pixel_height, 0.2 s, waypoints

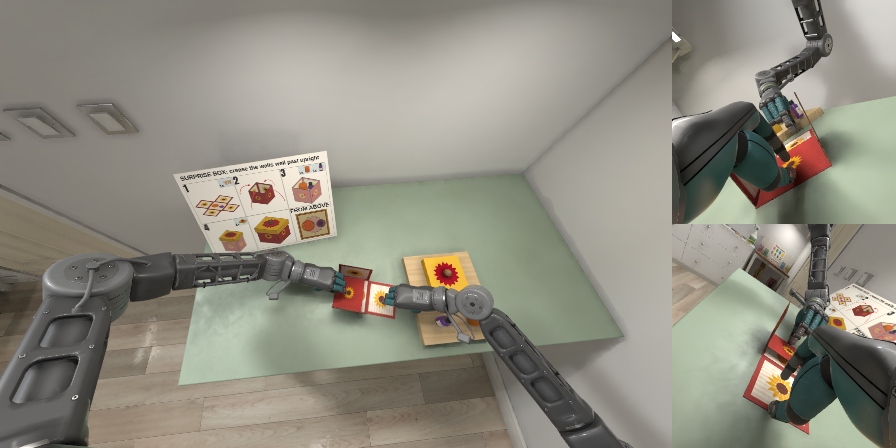R 170 705 102, -27 96 6, -94 -28 18, 18, tips 15 24 124, 15 70 125, 6 43 74, -10 40 66. L 12 712 142, 61 78 -14, -77 62 14, 0, tips 15 -37 124, 16 -61 126, 6 -43 74, -10 -41 66. Base. Head 0 62. Camera 734, 0 88 47, 100 0 0

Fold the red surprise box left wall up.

R394297033505499527499t500500500i499500500m500500500r500500500 L339291015500500501522t498524504i500501499m500500500r500500500 B500500500 E501500
